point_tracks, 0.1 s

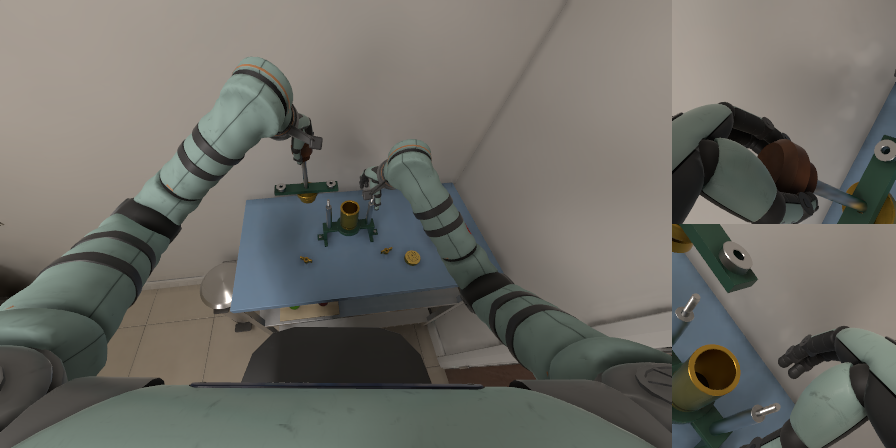R 92 -78 602, 1 57 82, -30 -78 54, 70, tips 12 -2 104, 20 81 105, 6 81 105. L -74 -156 492, -4 48 87, -23 85 -48, 27, tips 13 -18 104, 20 -59 105, 5 -58 105. Base. Camera 684, 0 -56 -83
0: (375.7, 158.1, 0.503)
1: (376.2, 206.6, 0.577)
2: (363.1, 182.6, 0.627)
3: (0.012, -0.002, 0.104)
4: (0.020, 0.081, 0.105)
5: (0.006, 0.081, 0.105)
10: (295.3, 99.2, 0.387)
11: (298.1, 159.8, 0.480)
12: (304.7, 144.8, 0.503)
13: (0.013, -0.018, 0.104)
14: (0.020, -0.059, 0.105)
15: (0.005, -0.058, 0.105)
base: (0.000, 0.000, 0.000)

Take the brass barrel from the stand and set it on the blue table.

0: (360.0, 160.3, 0.524)
1: (361.3, 206.9, 0.598)
2: (351.1, 183.1, 0.648)
4: (0.020, 0.082, 0.105)
5: (0.006, 0.081, 0.104)
10: (277.7, 99.6, 0.382)
11: (284.3, 157.8, 0.480)
12: (289.3, 147.4, 0.495)
13: (0.014, -0.029, 0.102)
14: (0.020, -0.053, 0.103)
15: (0.005, -0.054, 0.103)
base: (0.000, 0.000, 0.001)
